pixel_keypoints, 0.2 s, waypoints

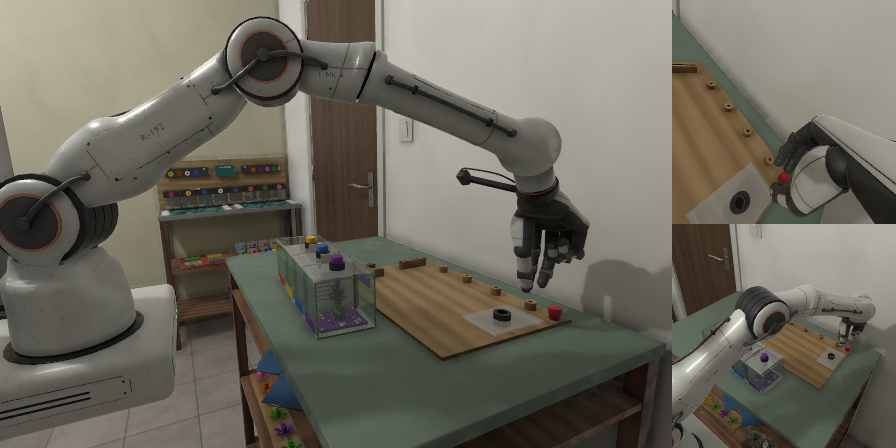R 386 108 731, 2 98 19, 73 -14 67, 26, tips 21 43 176, 34 90 178, 9 90 178, -14 57 94, -30 55 85. Base. Camera 353, -4 -98 -19

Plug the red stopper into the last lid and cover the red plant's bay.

R718500501710593504717585497t499500500i500500500m500500500r500500500l500500499
